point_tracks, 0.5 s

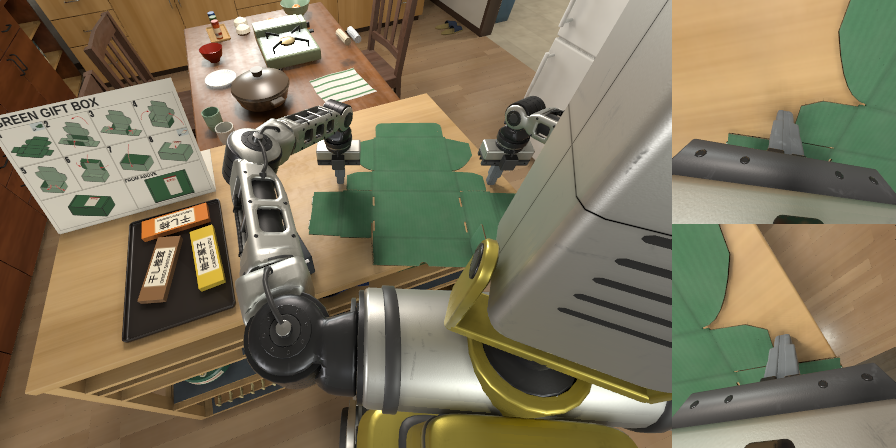R 426 -122 857, 5 58 81, 100 2 -8, 0. L 13 -129 890, 6 58 82, 100 1 -8, 0. Base. Camera 662, -5 -58 -81
0: (507.9, 144.1, 0.759)
1: (486.7, 178.4, 0.858)
2: (494.3, 178.5, 0.856)
10: (337.5, 144.7, 0.792)
11: (343.1, 177.6, 0.889)
12: (336.0, 177.6, 0.890)
base: (0.000, 0.000, 0.000)

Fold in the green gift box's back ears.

0: (501.7, 144.3, 0.760)
1: (481.3, 178.6, 0.859)
2: (488.9, 178.6, 0.857)
10: (341.8, 144.8, 0.791)
11: (347.1, 177.7, 0.888)
12: (339.7, 177.7, 0.889)
